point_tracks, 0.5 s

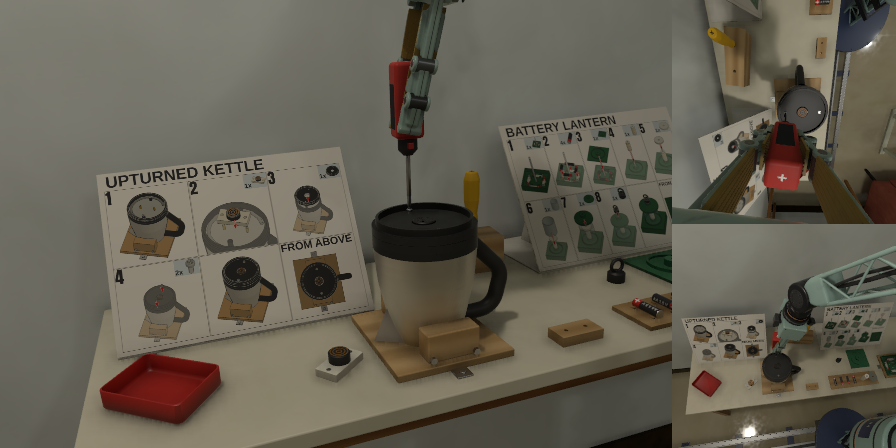R 103 -159 819, -16 95 25, 14 28 -95, 41. Camera 1194, -7 -95 -29
0: (421.9, 28.3, 0.789)
1: (400.6, 112.3, 0.848)
2: (411.4, 116.2, 0.790)

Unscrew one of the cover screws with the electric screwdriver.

0: (422.3, 16.5, 0.781)
1: (401.7, 102.2, 0.837)
2: (411.0, 105.0, 0.787)
